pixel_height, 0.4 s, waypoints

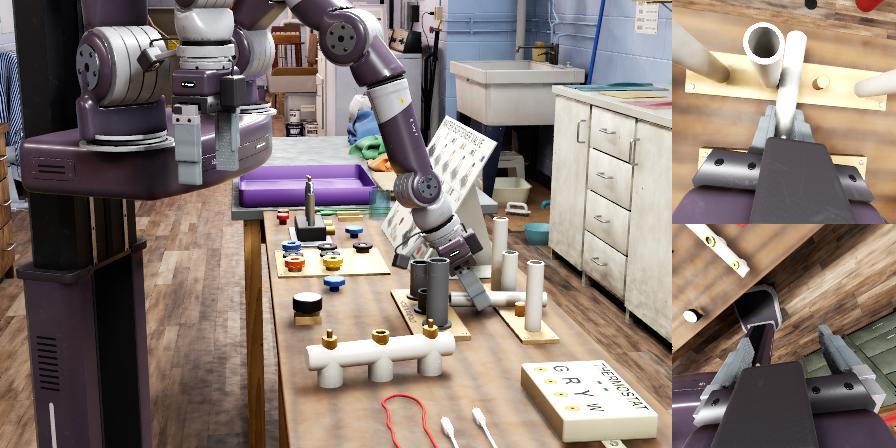R -159 206 1165, 0 100 0, -32 0 -95, 94. L 247 502 1547, 50 87 1, 2 0 -100, 25. Base. Camera 527, 0 23 97, 100 0 0

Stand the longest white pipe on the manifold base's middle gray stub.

R208167321 L480292035500500500475 B500500500
